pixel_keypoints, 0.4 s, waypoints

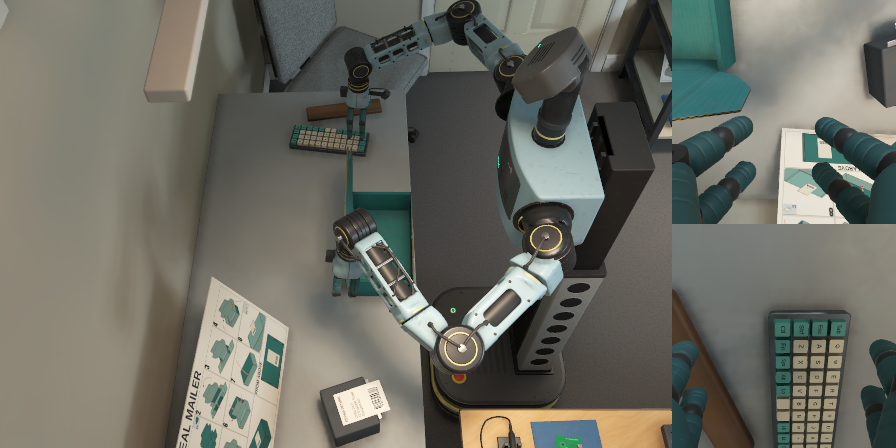R 70 -317 2024, 5 55 83, -17 82 -54, 112, tips 19 -66 131, 19 66 131, -19 66 131, -19 -66 131. L 17 129 1520, -9 54 84, -2 84 -54, 41, tips 18 29 131, 19 -29 131, -19 -29 131, -19 29 131. Base. Camera 2409, -5 -55 -83

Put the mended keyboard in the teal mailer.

R521299500525318500519366500t500499500i500499500m500500500r500499500 L513543500507603498508564501t500499500i500500500m500500500r500500500 B568516498
